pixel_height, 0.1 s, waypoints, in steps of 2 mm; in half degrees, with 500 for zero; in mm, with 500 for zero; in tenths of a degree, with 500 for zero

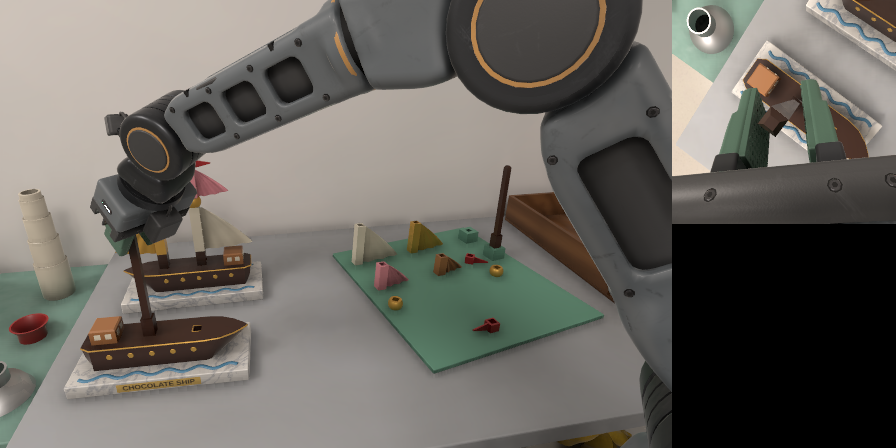R -262 248 516, -52 77 38, 59 0 80, 27. Base. Camera 1240, 0 41 91, 100 0 0

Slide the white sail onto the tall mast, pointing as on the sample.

R135224504500500500500 B501500500
